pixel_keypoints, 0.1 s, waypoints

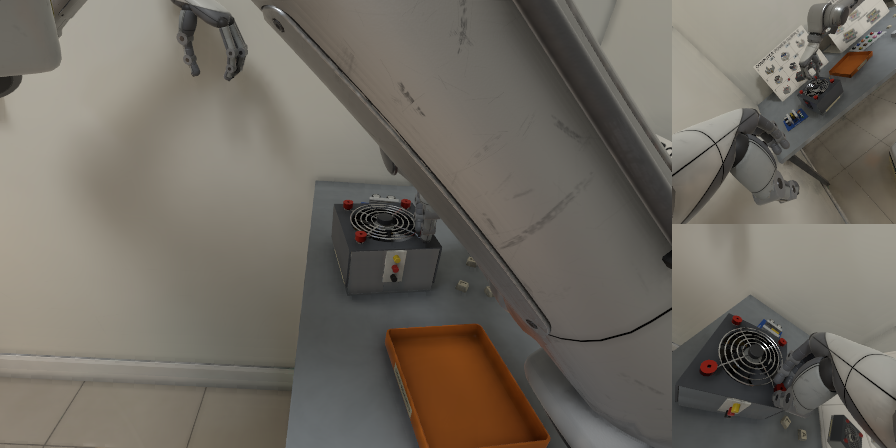R 141 7 662, -5 84 53, 13 -52 84, 10, tips 16 36 134, 25 61 134, 7 63 134, -11 43 66. L -234 -290 798, -6 86 50, -99 -10 5, 49, tips 13 -18 134, 25 -84 135, 6 -84 135, -11 -84 131. Base. Camera 438, 7 -86 -50

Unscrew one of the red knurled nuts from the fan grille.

R606398500592509507586499494t501510497i499496499m500497499r500501497 L370162500356267500395272501t500500500i500500500m500500500r500500500 B501500500
